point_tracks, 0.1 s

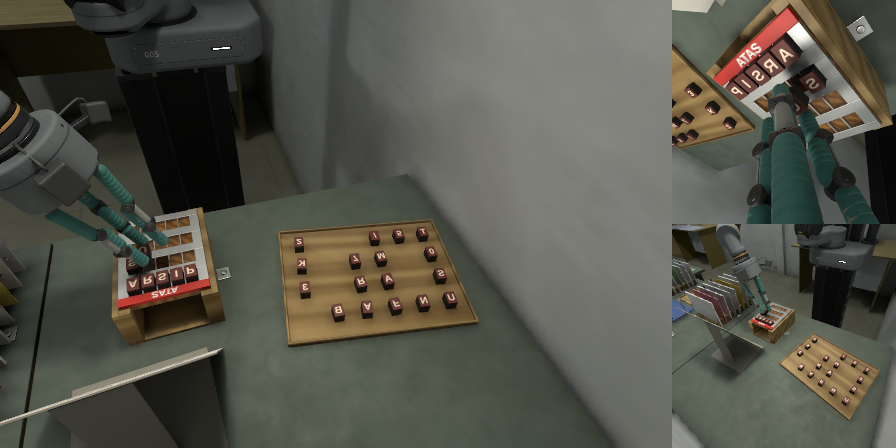R -264 28 564, 32 56 76, -89 46 3, 26. Camera 562, 5 -70 -71
0: (73.8, 188.7, 0.473)
1: (158.7, 235.1, 0.564)
2: (129.4, 250.7, 0.565)

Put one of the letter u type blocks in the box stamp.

0: (74.8, 190.7, 0.475)
1: (157.8, 237.4, 0.566)
2: (131.4, 251.4, 0.567)
